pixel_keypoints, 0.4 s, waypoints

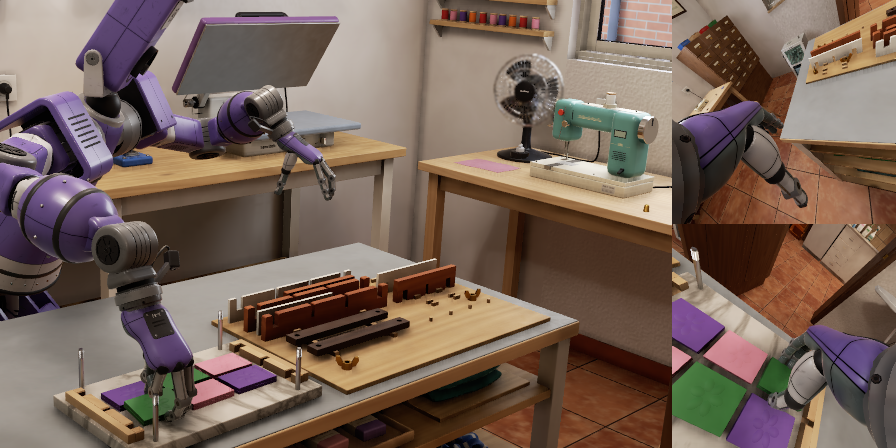R -242 246 1355, -17 90 40, 68 40 -61, 47, tips 15 14 124, 24 76 126, 6 76 125, -10 43 56. L -75 -73 2224, -5 96 27, -98 -10 19, 96, tips 15 12 123, 21 -106 124, 4 -106 125, -13 -107 122. Base. Camera 654, 4 -96 -27

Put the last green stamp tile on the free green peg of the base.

R337651500319747496338773505t500512499i500493499m500495499r500499501 L469375500 B500500500
